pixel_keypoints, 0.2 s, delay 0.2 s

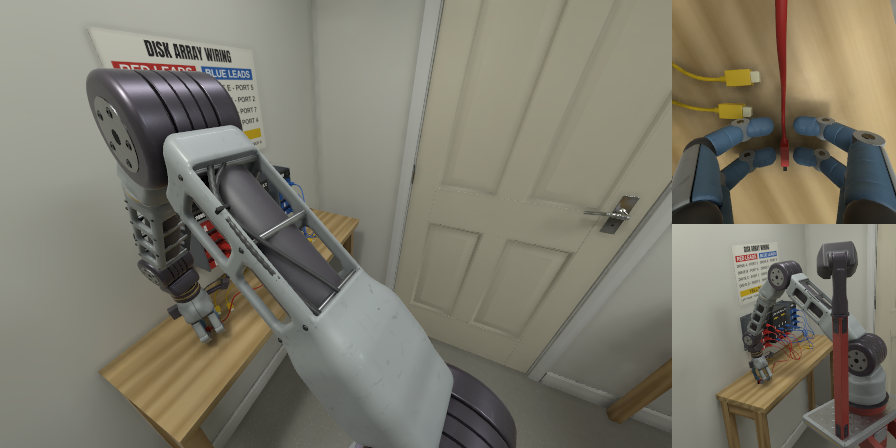R -343 290 663, 10 81 57, 64 39 -66, 19, tips 19 -17 130, 18 17 131, -18 17 131, -18 -17 131. Base. Camera 1414, 0 -86 -51

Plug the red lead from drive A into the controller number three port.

R358614502375649497379660506t500503500i500498500m500498500r500502500
